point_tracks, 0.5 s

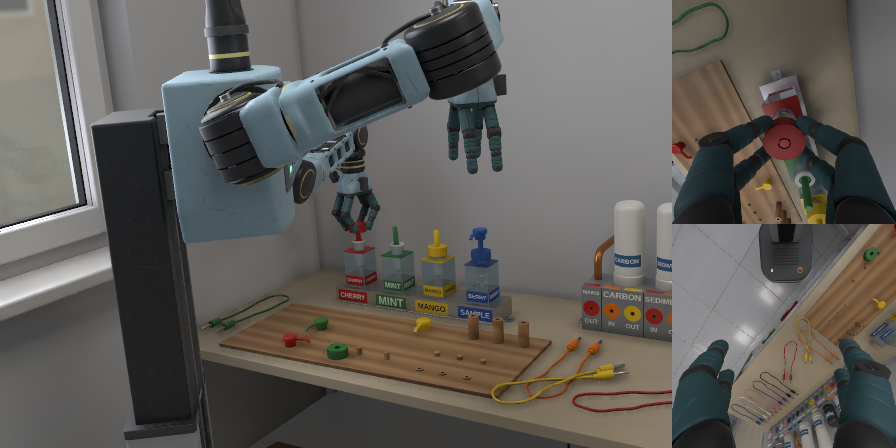R 214 -103 1298, 8 97 23, -8 -23 97, 112, tips 19 -66 131, 19 66 131, -19 66 131, -19 -66 131. L 52 3 2048, 8 97 23, 81 -20 55, 22, tips 19 20 130, 19 -19 130, -19 -20 130, -19 20 131. Base. Camera 1482, -8 -97 -24
0: (469.7, 77.8, 1.270)
1: (484.0, 162.9, 1.234)
2: (463.5, 150.0, 1.362)
3: (0.019, -0.066, 0.131)
4: (0.019, 0.066, 0.131)
5: (-0.019, 0.066, 0.131)
6: (-0.019, -0.066, 0.131)
10: (352.4, 175.9, 2.021)
11: (363.1, 222.5, 2.060)
12: (349.2, 226.0, 2.036)
13: (0.019, 0.020, 0.130)
14: (0.019, -0.019, 0.130)
15: (-0.019, -0.020, 0.130)
16: (-0.019, 0.020, 0.131)
base: (0.000, 0.000, 0.000)

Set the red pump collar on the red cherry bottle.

0: (469.8, 77.8, 1.270)
1: (484.0, 162.9, 1.234)
2: (463.5, 150.0, 1.362)
10: (353.0, 186.8, 2.028)
11: (360.9, 233.5, 2.065)
12: (352.8, 236.1, 2.047)
13: (0.018, 0.014, 0.129)
14: (0.019, -0.008, 0.126)
15: (-0.019, -0.009, 0.126)
16: (-0.019, 0.008, 0.127)
